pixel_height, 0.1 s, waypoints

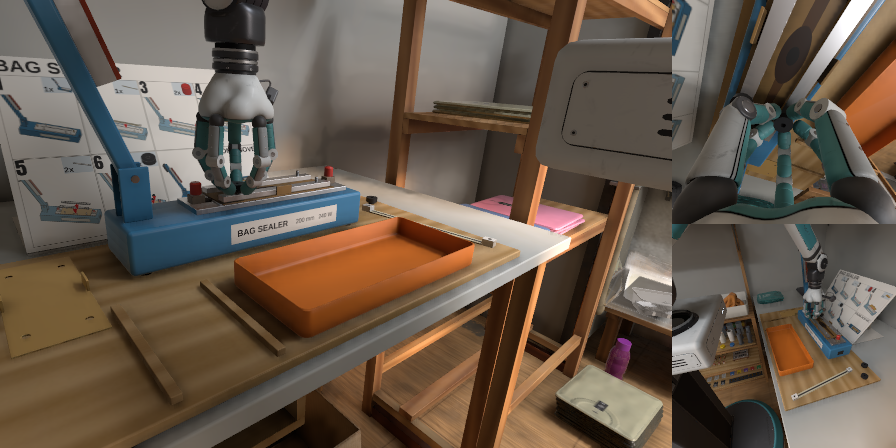R -135 151 585, 0 100 0, 28 0 -96, 24, tips 0 -20 146, 18 -6 145, 11 16 146, -11 17 146, -19 -6 146. Base. Camera 264, 2 33 94, 100 -6 0

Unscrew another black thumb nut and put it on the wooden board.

R236182113500554500511t500495500i505498500m504505500r496505500l494498500 B500500500
